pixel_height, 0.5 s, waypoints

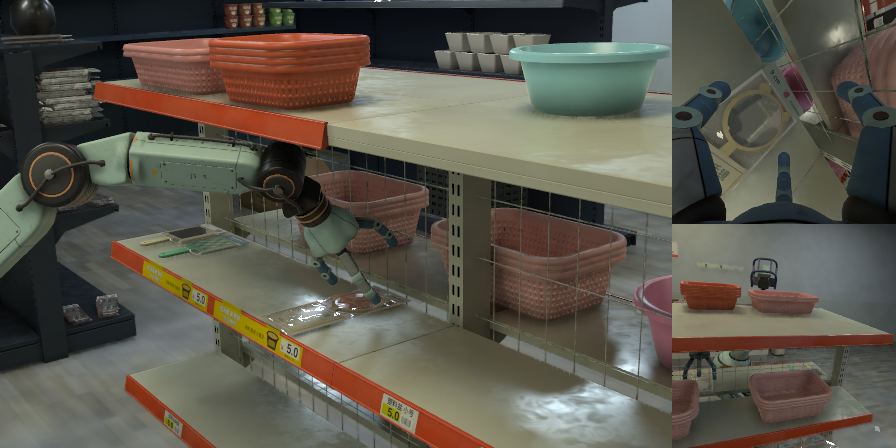R 33 477 1457, 51 79 35, 81 -31 -50, 128, tips 0 -72 146, 62 36 147, -62 36 147. Camera 534, -1 26 97, 100 4 0

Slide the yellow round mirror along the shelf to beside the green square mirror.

R364283034500499501500i500500500m500500500
